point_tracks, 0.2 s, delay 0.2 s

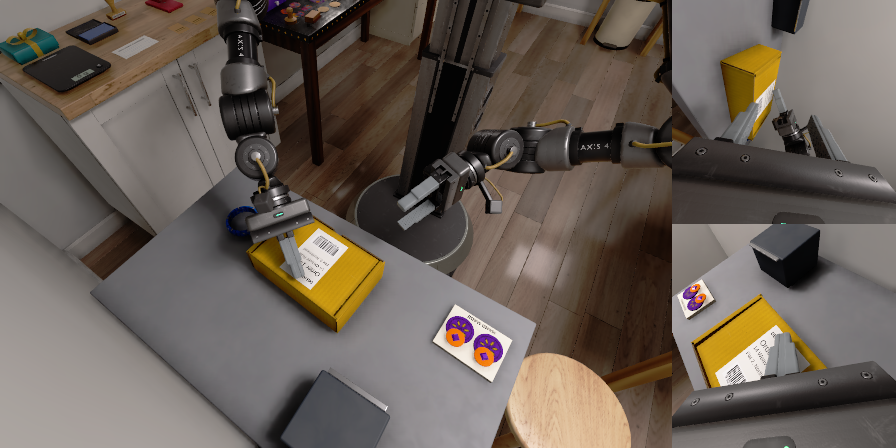R -70 84 626, 32 94 10, -92 33 -21, 0. L 125 -19 620, -81 58 -11, -17 -41 -90, 70. Base. Camera 640, -2 -58 -82
0: (274.0, 206.6, 0.614)
1: (301.5, 267.4, 0.628)
2: (291.1, 271.4, 0.624)
10: (456.7, 174.9, 0.633)
11: (405.1, 200.9, 0.580)
12: (404.6, 222.7, 0.660)
base: (0.000, 0.000, 0.000)

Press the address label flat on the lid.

0: (261.5, 177.7, 0.608)
1: (300.5, 235.8, 0.627)
2: (267.9, 247.7, 0.614)
10: (456.3, 175.4, 0.633)
11: (404.7, 201.6, 0.580)
12: (404.3, 223.2, 0.660)
